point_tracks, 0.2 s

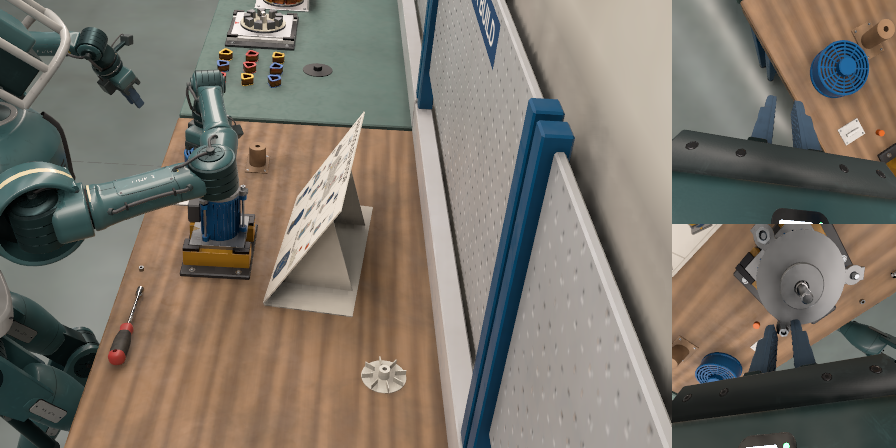R -278 -118 1921, -6 82 57, -48 48 -73, 18. L -503 -309 2177, 29 51 81, 73 43 -53, 20. Base. Camera 1211, 6 -82 -57
0: (207.9, 121.7, 1.853)
1: (214.1, 165.9, 1.935)
2: (204.0, 173.4, 1.908)
10: (110.2, 68.1, 2.080)
11: (139.0, 102.3, 2.166)
12: (129.3, 96.7, 2.187)
base: (0.000, 0.000, 0.000)

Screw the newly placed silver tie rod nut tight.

0: (207.9, 121.6, 1.853)
1: (210.2, 165.2, 1.937)
2: (208.0, 174.2, 1.906)
